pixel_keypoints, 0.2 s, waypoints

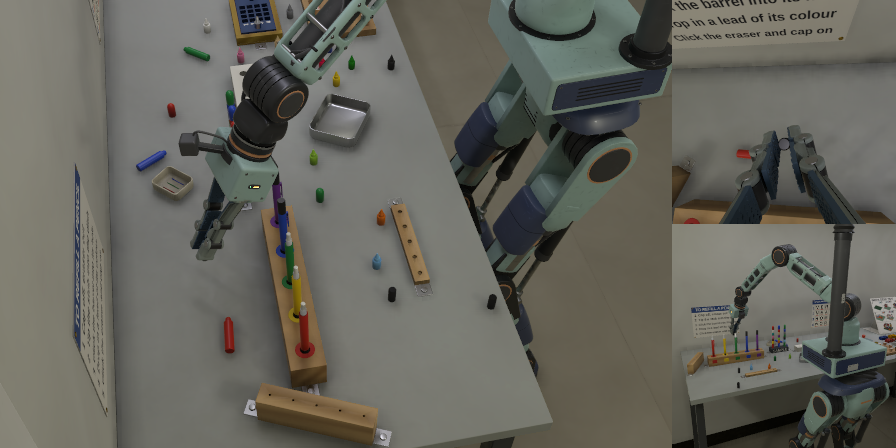R -195 28 1282, -41 73 54, -44 -68 58, 13. Base. Camera 1921, 0 -65 -76

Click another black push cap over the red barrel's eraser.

R424443470395543473390530468 B500500500
